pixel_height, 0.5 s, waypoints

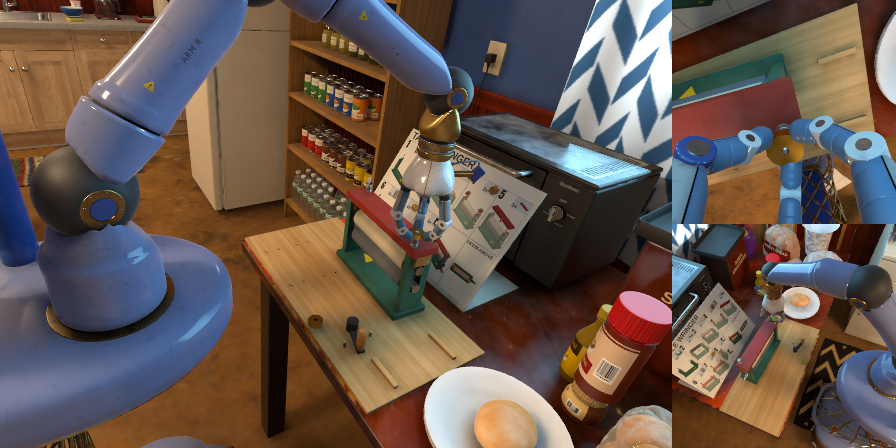R 185 388 645, 0 100 0, -31 0 -95, 22, tips 0 -18 146, 19 3 145, -12 14 146. Base. Camera 606, 5 51 86, 100 -9 0

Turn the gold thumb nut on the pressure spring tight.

R415230218500515500485t501518490i467502484m516471483 B500500500
